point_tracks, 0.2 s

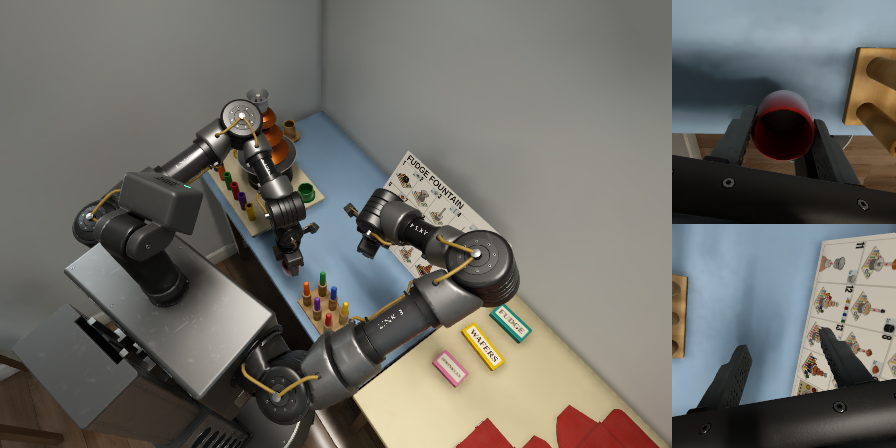R 104 50 1045, 5 23 97, 49 -86 18, 68. L -137 123 1167, -4 55 83, 39 78 -49, 53. Base. Camera 1867, 4 -55 -83
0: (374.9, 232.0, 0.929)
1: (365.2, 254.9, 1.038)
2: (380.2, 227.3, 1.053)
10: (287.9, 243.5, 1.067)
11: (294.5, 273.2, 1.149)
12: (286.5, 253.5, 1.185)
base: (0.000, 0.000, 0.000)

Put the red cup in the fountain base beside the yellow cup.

0: (374.8, 232.1, 0.929)
1: (365.1, 255.0, 1.038)
2: (380.1, 227.4, 1.053)
10: (287.1, 237.9, 1.041)
11: (293.4, 267.6, 1.125)
12: (286.1, 249.8, 1.157)
